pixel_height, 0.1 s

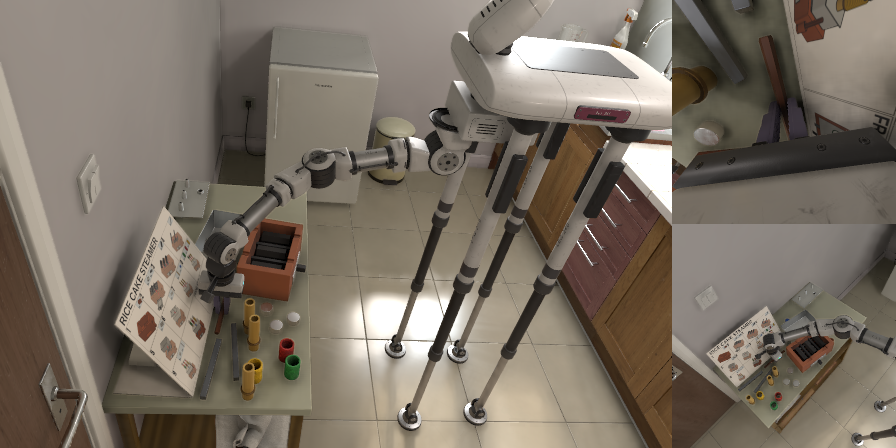R -181 1100 955, 0 100 0, -100 0 2, 13. Base. Camera 1113, 8 62 78, 99 -12 0

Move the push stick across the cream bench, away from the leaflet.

R221306020500500500497 B500500500
